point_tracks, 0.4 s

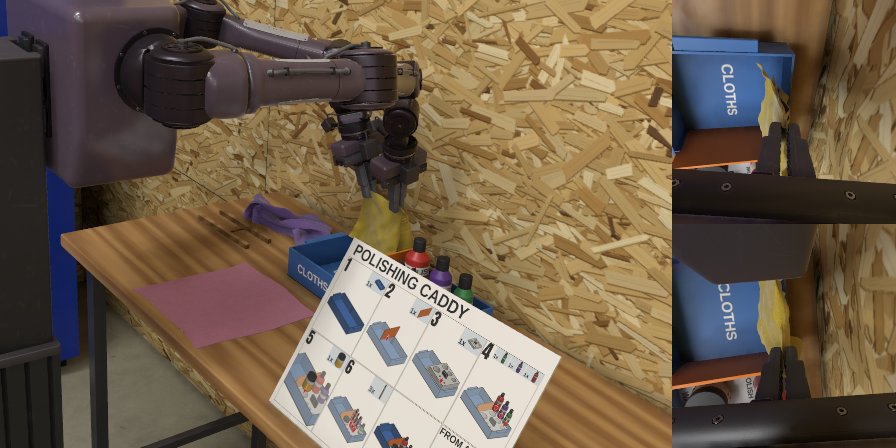R 123 -39 1821, 0 80 60, 80 -36 48, 3. L 70 -70 1883, 22 92 31, 81 -36 47, 6. Base. Camera 846, 8 -92 -39
0: (398.2, 154.1, 1.749)
1: (391.1, 205.9, 1.815)
2: (399.8, 201.9, 1.826)
10: (356.0, 135.7, 1.845)
11: (373.0, 187.9, 1.889)
12: (363.4, 192.0, 1.877)
base: (0.000, 0.000, 0.000)

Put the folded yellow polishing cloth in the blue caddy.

0: (397.0, 169.4, 1.762)
1: (391.2, 219.9, 1.830)
2: (399.4, 216.0, 1.840)
10: (355.6, 150.0, 1.861)
11: (373.0, 201.3, 1.905)
12: (363.9, 205.4, 1.893)
